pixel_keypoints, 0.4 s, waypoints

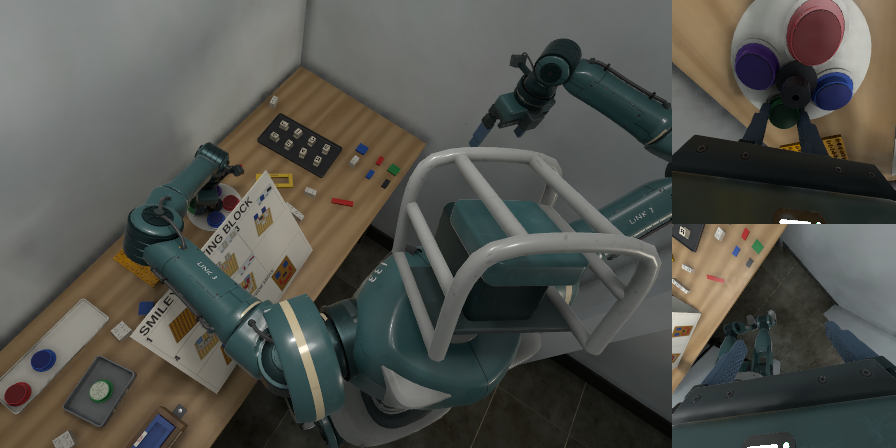R 350 -189 912, -15 43 89, 92 -27 29, 110. L -369 -54 1121, -42 45 79, 27 89 -36, 39. Base. Camera 1061, 15 -43 -89

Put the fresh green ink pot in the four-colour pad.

R690311500 L362434494363481503360457500 B500500500
